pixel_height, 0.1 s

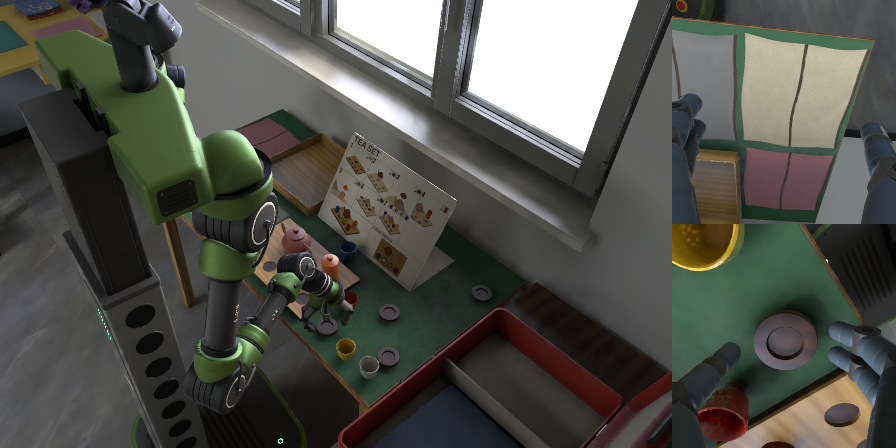R -21 1304 991, 0 100 0, -99 0 -11, 73, tips 0 -45 145, 12 45 147, -12 45 147. L -518 1114 1598, 0 100 0, -65 0 76, 126, tips 0 75 145, 12 -74 147, -12 -74 147. Base. Camera 1338, 0 69 73, 100 0 0

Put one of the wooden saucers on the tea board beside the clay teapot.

R326324023501500500501t500499500i500500500m500499500 L171130224500500500500 B500500500
